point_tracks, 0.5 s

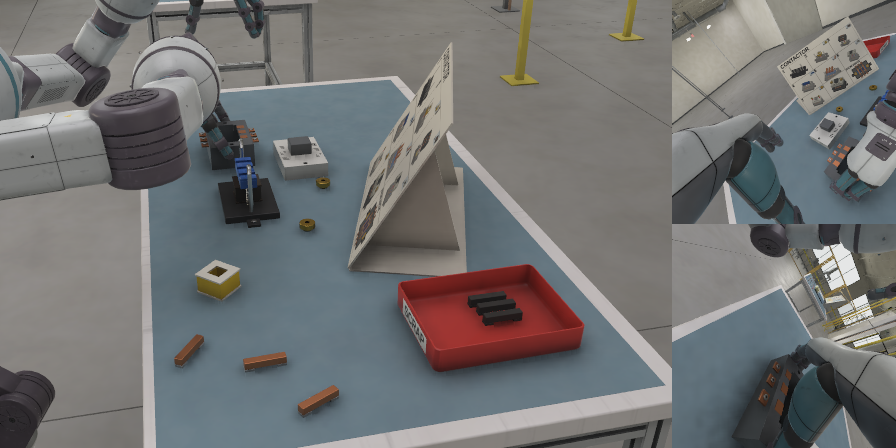R -239 -183 1633, 42 74 53, -23 -48 85, 119, tips 21 -18 149, 30 138 147, 6 137 152. L -245 -423 1656, 0 87 49, -99 -7 13, 119, tips 21 14 152, 30 -130 154, 6 -130 154. Base. Camera 676, 0 -87 -49
0: (193.6, 90.3, 1.569)
1: (226.0, 150.1, 1.574)
2: (219.3, 125.1, 1.692)
3: (0.021, -0.018, 0.149)
4: (0.030, 0.138, 0.147)
5: (0.006, 0.137, 0.152)
10: (217.3, -30.2, 1.598)
11: (190.5, 26.1, 1.665)
12: (253.0, 28.4, 1.647)
13: (0.021, 0.014, 0.152)
14: (0.030, -0.130, 0.154)
15: (0.006, -0.130, 0.154)
base: (0.000, 0.000, 0.000)

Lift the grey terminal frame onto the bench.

0: (193.1, 87.6, 1.566)
1: (225.7, 147.5, 1.571)
2: (218.9, 122.6, 1.689)
3: (0.021, -0.019, 0.149)
4: (0.030, 0.139, 0.146)
5: (0.006, 0.138, 0.152)
10: (217.1, -30.2, 1.598)
11: (190.4, 26.1, 1.665)
12: (252.8, 28.4, 1.647)
